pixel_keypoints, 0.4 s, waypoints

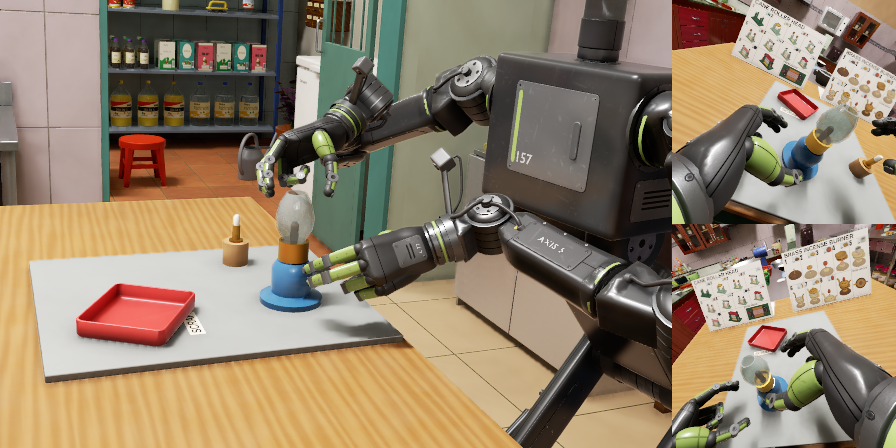R -54 -54 1199, -2 84 -54, -100 -6 -5, 71, tips 15 4 124, 23 90 126, 6 90 125, -10 41 66, -22 39 60. L -3 59 1119, -72 28 64, 61 -18 77, 72, tips 15 -3 124, 24 -90 126, 6 -91 125, -10 -40 66, -21 -39 59. Base. Camera 459, 7 -96 -29

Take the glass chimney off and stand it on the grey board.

R462383462492486462426480461t500500500i500500500m500499500r500500500l500500500 L525540536484562533442584535t500500500i500500500m500500500r500500500l500500500 B500500500
